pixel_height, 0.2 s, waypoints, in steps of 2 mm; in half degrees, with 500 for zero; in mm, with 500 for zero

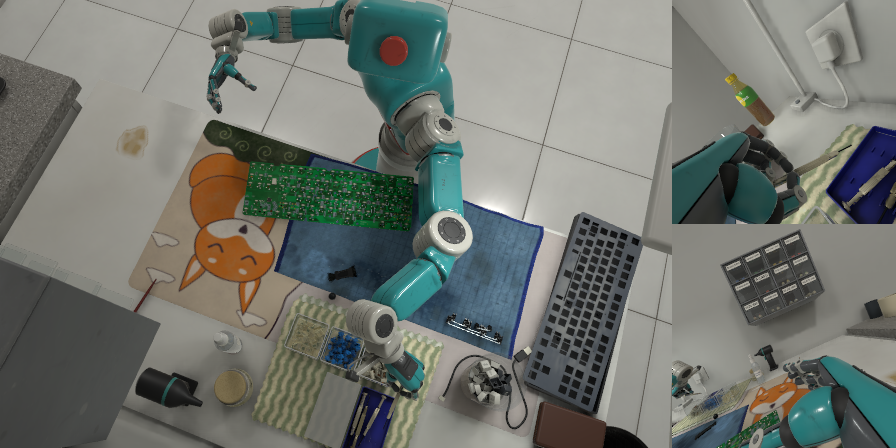R -192 862 546, 60 12 -79, -78 -15 -61, 63, tips 10 -8 81, 14 69 82, 3 70 83, -8 70 80, -19 69 68. L 107 912 10, -5 93 -36, -84 16 52, 0, tips 13 -23 72, 13 -35 74, 4 -29 44, -7 -27 39, -14 -26 36. Camera 1749, 0 95 32, 100 0 0

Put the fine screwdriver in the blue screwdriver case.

R235096443 L398395415497498506501t500497499i500504498m500500500r500500500l501500499
